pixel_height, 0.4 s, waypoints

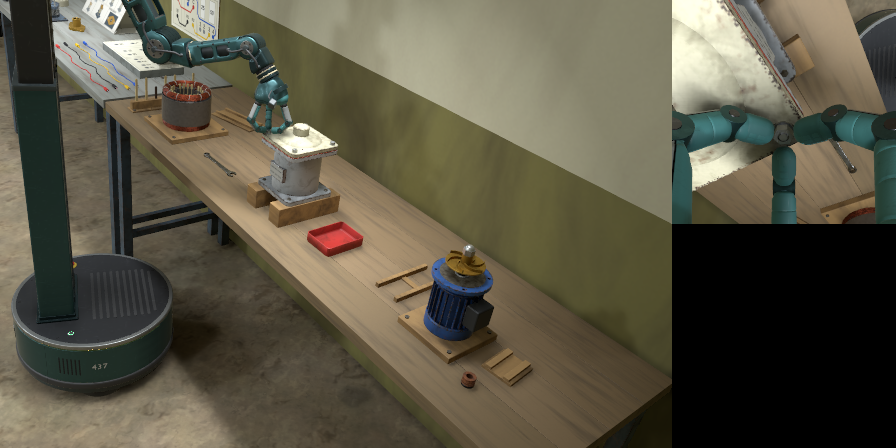R -91 760 1755, 1 100 0, -92 1 40, 18, tips 0 -17 136, 15 9 136, -15 8 136. Base. Camera 986, 7 51 86, 99 -13 0

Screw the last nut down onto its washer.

R268131226500501500493t500505500i496498500m504498500 B500500500
